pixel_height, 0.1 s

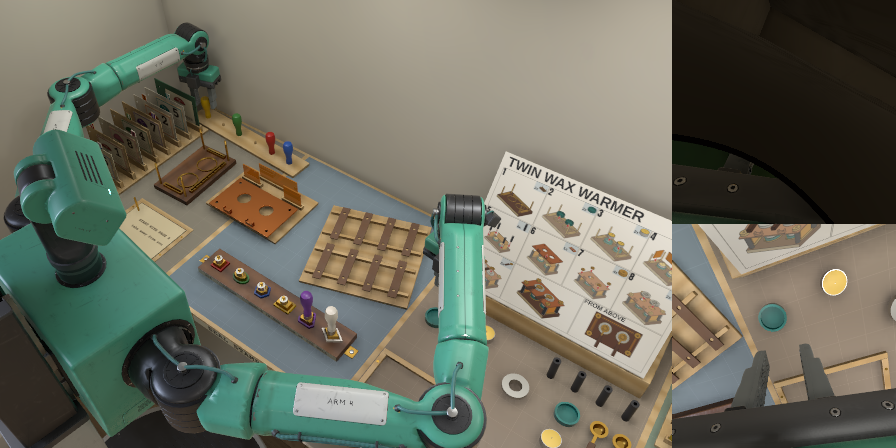R 215 1020 781, 0 100 0, 71 0 -71, 32. L -398 1103 1526, 1 100 0, 93 -1 -36, 44. Base. Camera 1166, -1 73 68, 100 1 0

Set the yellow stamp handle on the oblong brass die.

R447285145 L204101063500500500471 B500500500
